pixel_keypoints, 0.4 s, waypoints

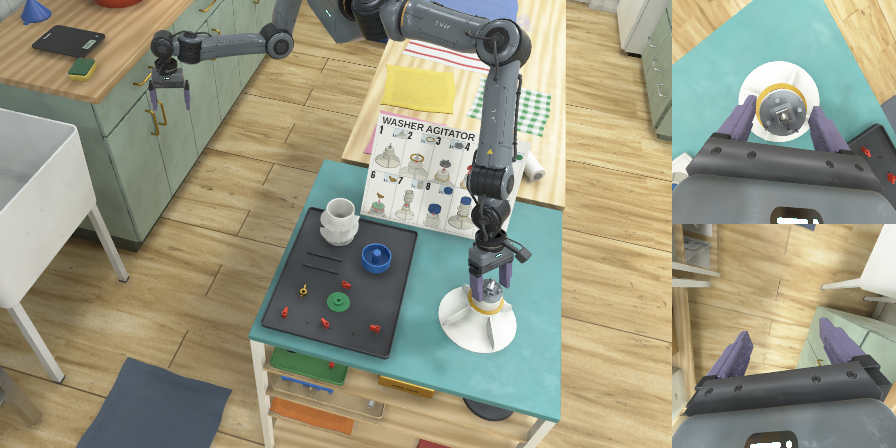R -544 -393 1861, -7 76 65, -99 5 -16, 94. L 371 154 1346, 14 86 49, -88 34 -35, 74. Base. Camera 1238, 4 -66 -75

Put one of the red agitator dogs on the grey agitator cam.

R331271500 L654526492637601492671578494 B500500500
